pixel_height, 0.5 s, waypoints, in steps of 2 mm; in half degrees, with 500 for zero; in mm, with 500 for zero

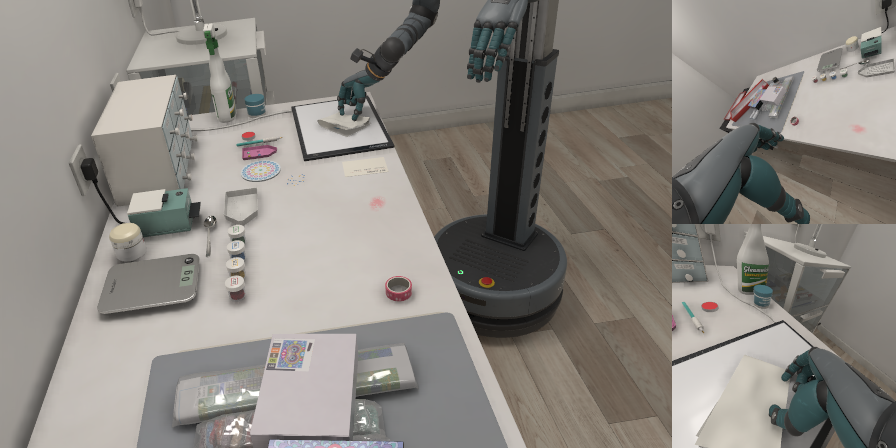R -25 695 1507, -26 94 -24, -62 3 79, 23, tips 15 21 123, 15 74 124, 6 43 74, -10 40 66, -22 39 59. L 251 410 1065, 0 100 0, 62 0 79, 96, tips 15 12 123, 21 -106 124, 4 -106 125, -13 -107 122, -28 -104 102. Camera 1459, -5 58 82, 100 9 0

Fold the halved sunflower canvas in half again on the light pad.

R349114381501498500522t500486501i500511501m500500499r500500500l500500500 L488062524500500500500
